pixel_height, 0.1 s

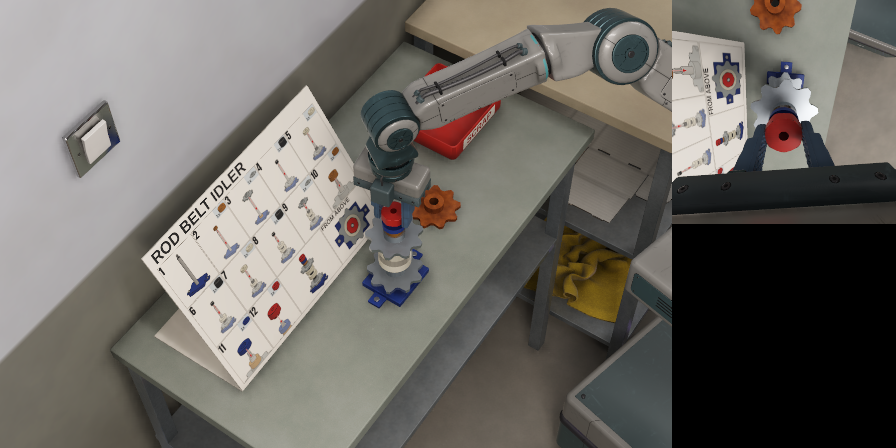R 3 1432 1084, 0 100 0, 89 0 -45, 38. Camera 1621, -5 80 60, 100 6 0

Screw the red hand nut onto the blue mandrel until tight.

R394212190500558501486
